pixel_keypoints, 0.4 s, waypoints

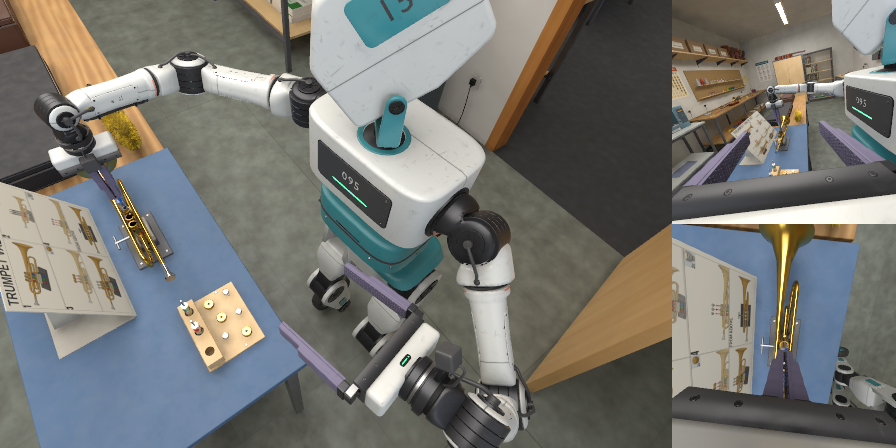R -572 -81 982, -5 56 83, 84 -43 34, 4. L -22 115 578, -74 -50 46, 68 -55 48, 128. Base. Camera 995, 4 -56 -83

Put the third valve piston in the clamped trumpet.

R266426548283472544289468541 L546689500515568500447663500 B500500500
